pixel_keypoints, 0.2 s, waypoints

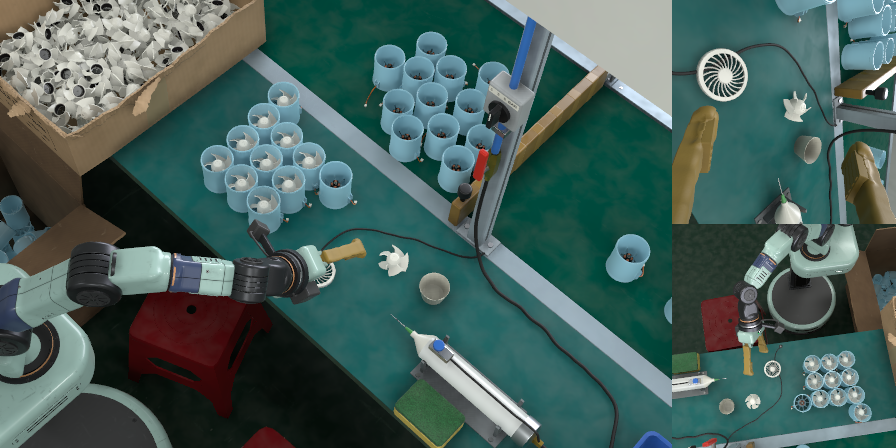R -12 64 1596, 48 -6 88, 77 -45 -45, 100. Camera 1541, 2 -49 -87

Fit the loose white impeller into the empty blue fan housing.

R460560515474552515536538507
